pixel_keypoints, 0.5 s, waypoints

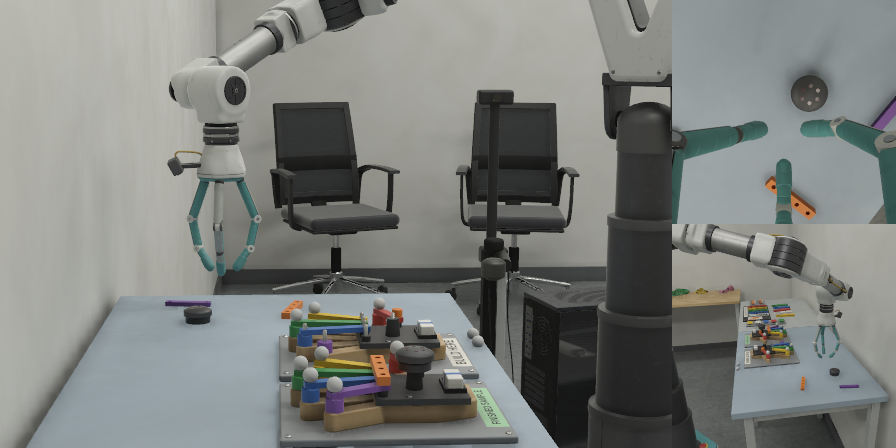R -189 69 1802, 0 99 16, 0 -16 99, 36, tips 0 -24 200, 21 12 200, -21 12 199. Base. Camera 458, 0 -99 -16

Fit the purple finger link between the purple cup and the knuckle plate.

R354455563352559562358549563t500500500i500500500m500500500 B500500500
